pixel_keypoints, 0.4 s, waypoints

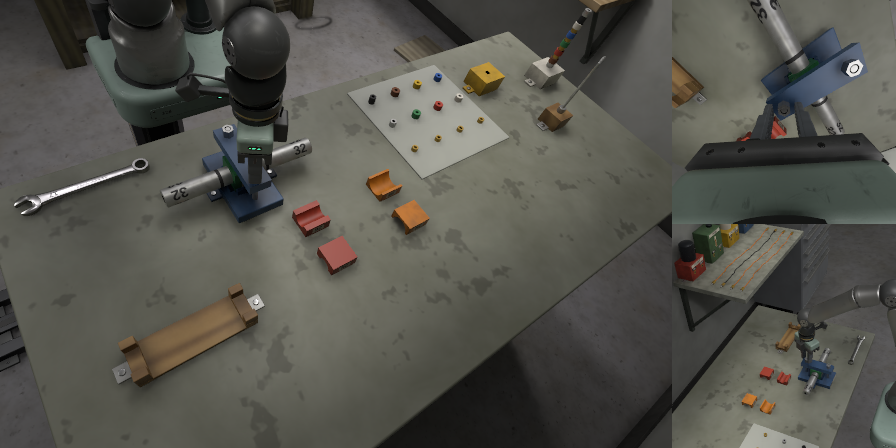R -130 -92 663, -17 52 83, -8 -85 52, 30. Camera 631, 17 -53 -83

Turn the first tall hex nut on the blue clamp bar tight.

R407254438412386424413341452
